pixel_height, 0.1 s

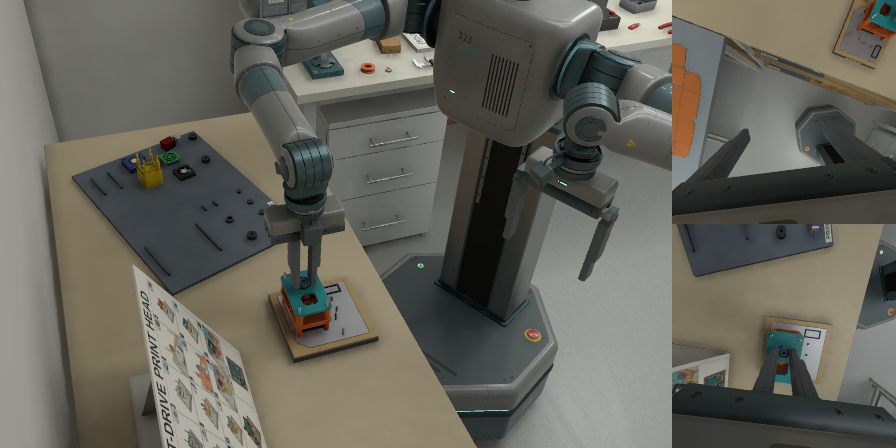R -20 940 926, 0 100 1, 94 0 33, 20. L 375 792 859, 0 100 0, -74 0 67, 128. Base. Camera 1043, 3 66 75, 100 -4 0

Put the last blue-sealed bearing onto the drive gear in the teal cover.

R302278101500500500480 L546249251500500500500 B500500500
